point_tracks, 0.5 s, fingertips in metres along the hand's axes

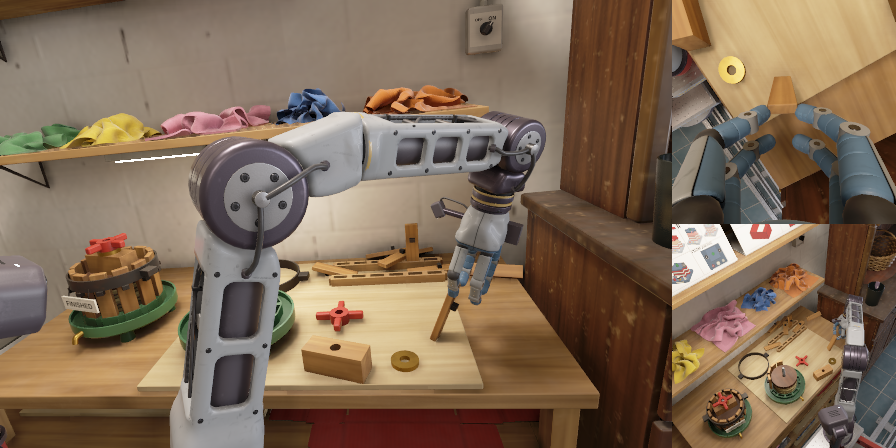R 226 109 668, -7 90 42, 57 -31 76, 25, tips 18 -21 146, 18 20 146, -18 17 145, -18 -18 146. Base. Camera 458, -11 -95 -31
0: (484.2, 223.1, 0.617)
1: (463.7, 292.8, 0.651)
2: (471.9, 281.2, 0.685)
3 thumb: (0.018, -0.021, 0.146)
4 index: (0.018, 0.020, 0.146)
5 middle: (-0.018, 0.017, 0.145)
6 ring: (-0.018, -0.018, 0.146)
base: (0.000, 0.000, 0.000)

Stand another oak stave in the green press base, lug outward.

0: (447.2, 214.2, 0.648)
1: (442.8, 282.9, 0.676)
2: (448.8, 275.5, 0.699)
3 thumb: (0.018, -0.019, 0.146)
4 index: (0.018, 0.017, 0.146)
5 middle: (-0.018, 0.018, 0.145)
